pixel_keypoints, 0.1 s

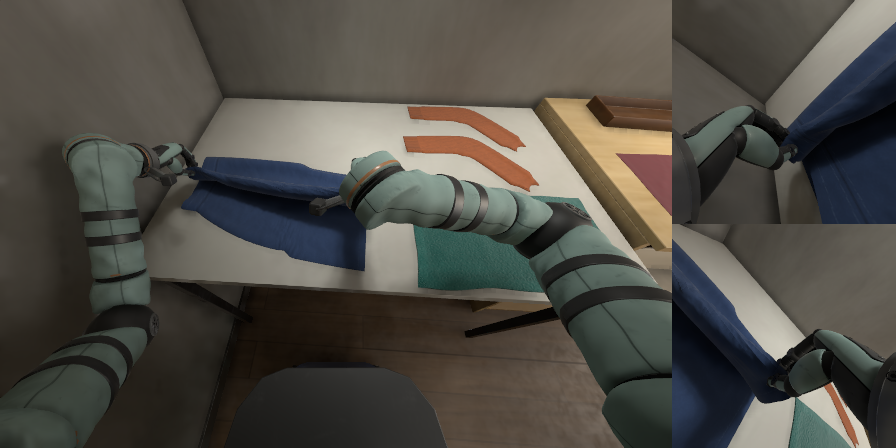R 44 -68 461, 1 35 94, 5 -94 35, 0, tips 14 27 105, 18 39 104, 3 40 105. L -369 -134 570, 1 34 94, -6 94 -34, 0, tips 16 -36 102, 19 -50 105, 5 -47 105. Base. Head 0 42. Camera 1233, 0 -54 -84

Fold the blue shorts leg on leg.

R525411519519470513519453517t503532484i496480488m500490495 L319377506355427508356420503t500478489i498520491m499510495 B500500500
